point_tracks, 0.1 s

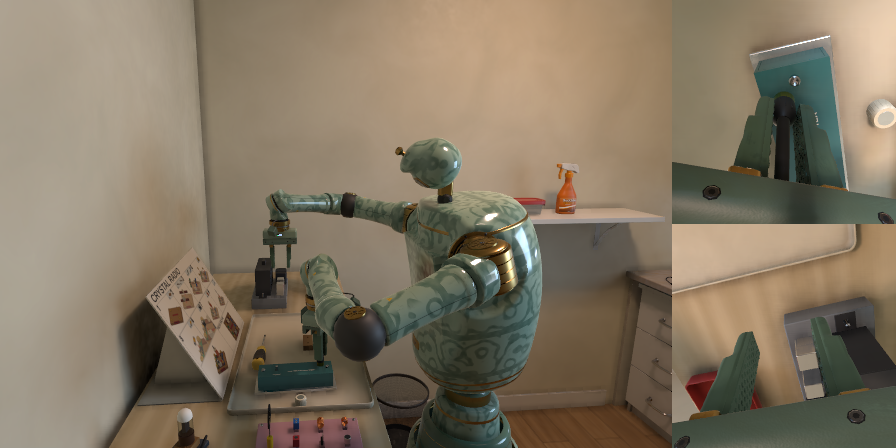R -186 135 1427, 0 98 20, -100 2 -8, 40. L -38 320 1049, 1 98 20, -33 19 -92, 17. Base. Camera 605, 0 -98 -20
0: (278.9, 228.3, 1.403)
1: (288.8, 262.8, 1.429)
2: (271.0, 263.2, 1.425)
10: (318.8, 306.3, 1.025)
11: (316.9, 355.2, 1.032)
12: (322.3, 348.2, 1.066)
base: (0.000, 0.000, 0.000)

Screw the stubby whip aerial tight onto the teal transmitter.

0: (278.8, 228.5, 1.403)
1: (288.7, 262.9, 1.430)
2: (270.8, 263.4, 1.425)
10: (319.4, 307.8, 1.026)
11: (314.6, 355.2, 1.040)
12: (323.8, 351.2, 1.060)
